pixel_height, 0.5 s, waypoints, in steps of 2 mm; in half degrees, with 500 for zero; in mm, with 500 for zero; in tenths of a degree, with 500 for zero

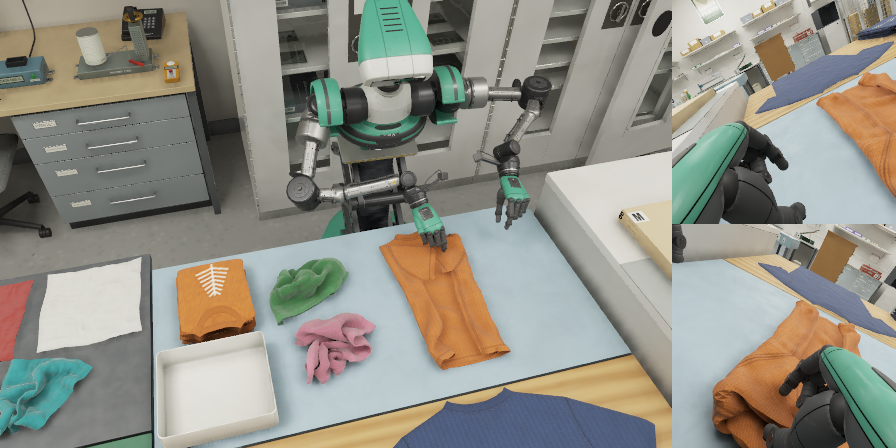R 311 1250 1142, 30 94 -14, 25 -22 -94, 20, tips 15 23 124, 15 71 126, 6 43 74, -10 40 66, -21 39 59. L 493 1175 1163, -15 89 -42, -21 39 90, 24, tips 15 -20 125, 15 -74 126, 6 -44 74, -10 -40 66, -22 -39 59. Base. Camera 2077, 0 71 70, 100 1 0

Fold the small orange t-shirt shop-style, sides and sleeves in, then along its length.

R439243414500500500493t500504500i500496500m500500499r500500500l500500500 L502221451t500500500i500500500m500500500r500500499l500500500 B500500500
